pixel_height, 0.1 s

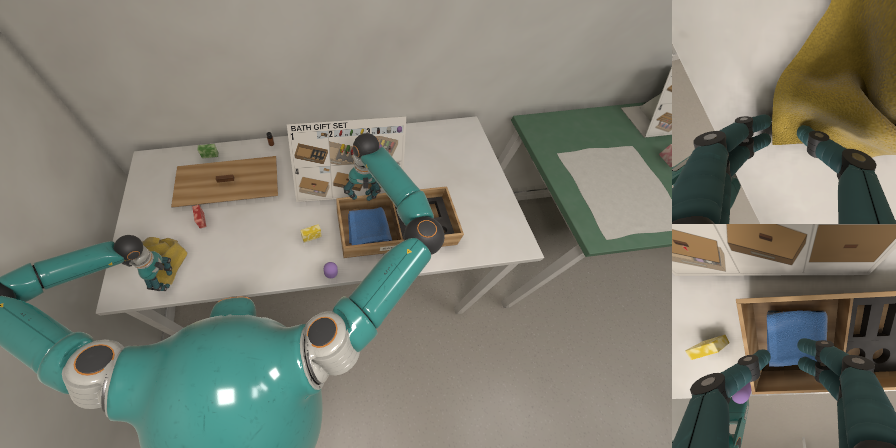R 70 926 649, 0 100 1, 99 0 12, 30, tips 0 -24 145, 12 23 147, -12 23 147. L -601 1082 419, 0 100 -1, 16 1 99, 27, tips 0 23 145, 12 -22 146, -12 -22 146. Base. Camera 1101, -1 86 50, 100 2 0

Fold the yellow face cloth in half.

R361194174500500500499t500500500i500500500m500500500 L165278018500500500495t500496500i500504500m500504500
